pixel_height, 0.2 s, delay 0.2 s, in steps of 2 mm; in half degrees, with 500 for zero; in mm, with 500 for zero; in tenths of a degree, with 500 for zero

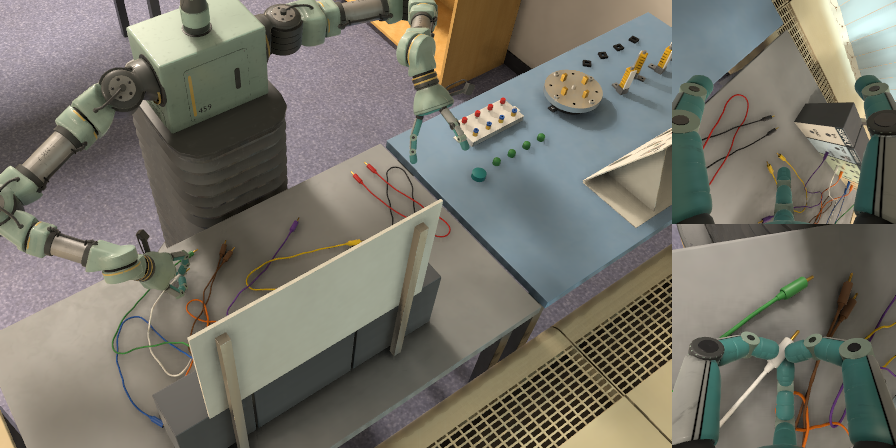R -321 1446 948, 37 82 43, 92 -28 -26, 9, tips 0 -14 132, 9 5 130, -11 8 132. L 305 1218 1173, 35 67 -65, 33 -74 -59, 142, tips 0 82 147, 71 -41 147, -71 -41 147. Base. Camera 2317, 3 79 61, 100 -3 0

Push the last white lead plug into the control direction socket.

R180273439500500500491t500505497i499500499m505492494 L446147550 B500500500
